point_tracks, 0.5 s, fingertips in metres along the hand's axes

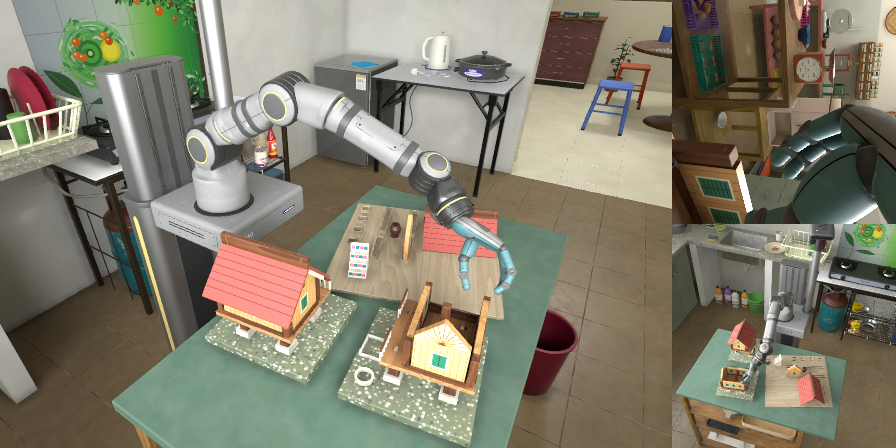R 245 103 709, -14 98 -14, 92 8 -38, 37, tips 12 15 105, 18 64 106, 4 64 105. Base. Camera 641, -1 -85 -52
0: (487.7, 214.5, 0.726)
1: (463.9, 282.3, 0.719)
2: (499.6, 286.8, 0.698)
3 thumb: (0.012, 0.015, 0.105)
4 index: (0.018, 0.064, 0.106)
5 middle: (0.004, 0.064, 0.105)
base: (0.000, 0.000, 0.000)

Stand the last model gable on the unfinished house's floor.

0: (453.1, 190.3, 0.770)
1: (446.7, 255.2, 0.797)
2: (478.4, 252.9, 0.772)
3 thumb: (0.012, 0.014, 0.105)
4 index: (0.018, 0.065, 0.105)
